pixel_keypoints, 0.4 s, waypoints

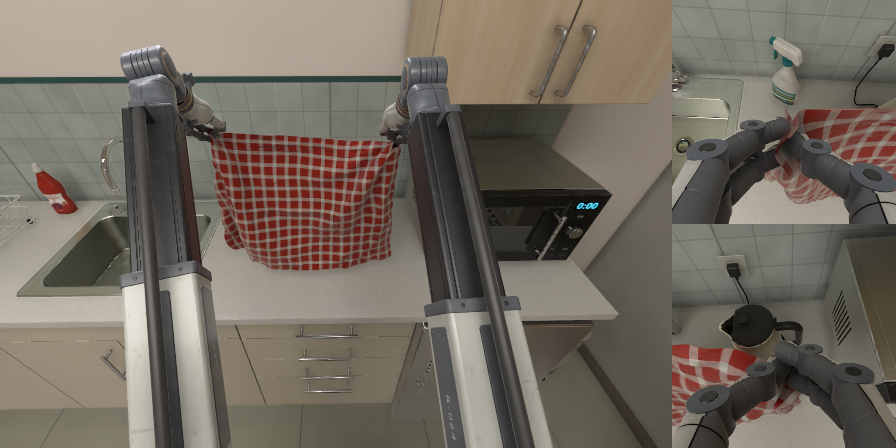R 151 -222 756, 0 13 99, 100 -1 1, 0, tips 0 -4 146, 12 1 147, -12 8 146. L -314 -227 744, 0 14 99, 100 -1 0, 0, tips 0 10 145, 12 -4 146, -12 -4 146. Camera 763, 0 -77 -63

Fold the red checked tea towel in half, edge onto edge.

R570323494554356496561356495t500512494i500491495m500492497 L350317496379353498371353498t500490495i500507496m500507497
